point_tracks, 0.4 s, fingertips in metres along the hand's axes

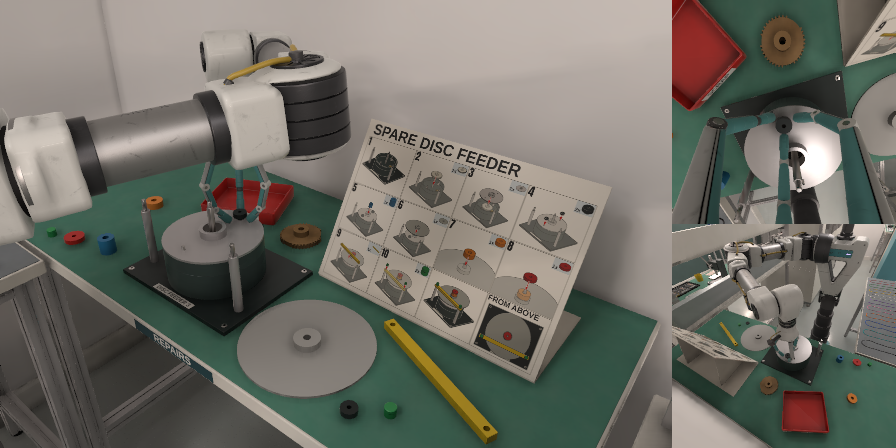R -179 -20 1061, -1 86 51, 8 51 -86, 31, tips 0 -22 200, 19 12 199, -19 11 200. Base. Camera 627, 0 -86 -51
0: (233.3, 152.7, 1.000)
1: (239.6, 205.8, 1.083)
2: (237.8, 219.4, 1.039)
3 thumb: (0.000, -0.022, 0.200)
4 index: (0.019, 0.012, 0.199)
5 middle: (-0.019, 0.011, 0.200)
base: (0.000, 0.000, 0.000)

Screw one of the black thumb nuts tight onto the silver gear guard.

0: (233.5, 152.6, 1.000)
1: (227.2, 209.3, 1.071)
2: (250.7, 215.3, 1.052)
4 index: (0.019, 0.011, 0.199)
5 middle: (-0.019, 0.011, 0.199)
